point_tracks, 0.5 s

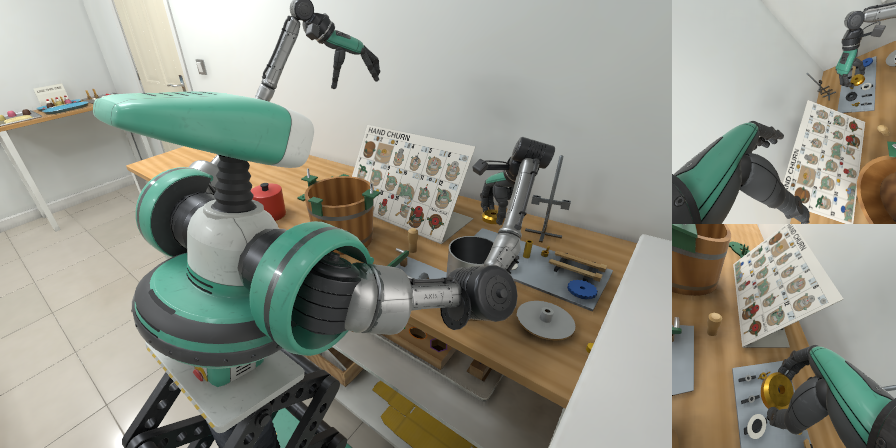R 406 -27 960, 10 87 49, -6 -48 87, 49, tips 15 14 124, 24 78 125, 6 78 126, -10 43 56, -22 42 51. L 52 -396 1031, 17 71 69, -98 17 6, 96, tips 15 12 123, 21 -106 124, 4 -106 125, -13 -107 122, -28 -104 102. Base. Camera 669, -9 -85 -52
0: (498.3, 168.6, 0.901)
1: (499.0, 218.8, 0.930)
2: (487.5, 206.5, 0.990)
3: (0.015, 0.014, 0.124)
4: (0.024, 0.078, 0.125)
5: (0.006, 0.078, 0.126)
6: (-0.010, 0.043, 0.056)
7: (-0.022, 0.042, 0.051)
10: (347.7, 33.7, 0.948)
11: (333.3, 83.7, 1.035)
12: (374.8, 75.4, 1.027)
13: (0.015, 0.012, 0.123)
14: (0.021, -0.106, 0.124)
15: (0.004, -0.106, 0.125)
16: (-0.013, -0.107, 0.122)
17: (-0.028, -0.104, 0.102)
base: (0.000, 0.000, 0.000)

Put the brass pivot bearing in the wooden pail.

0: (443.6, 141.2, 0.938)
1: (445.3, 189.3, 0.970)
2: (438.6, 181.9, 1.018)
3: (0.016, 0.026, 0.123)
4: (0.024, 0.072, 0.125)
5: (0.006, 0.071, 0.124)
6: (-0.010, 0.044, 0.055)
7: (-0.021, 0.042, 0.051)
10: (347.5, 33.6, 0.948)
11: (333.2, 83.6, 1.035)
12: (374.7, 75.3, 1.027)
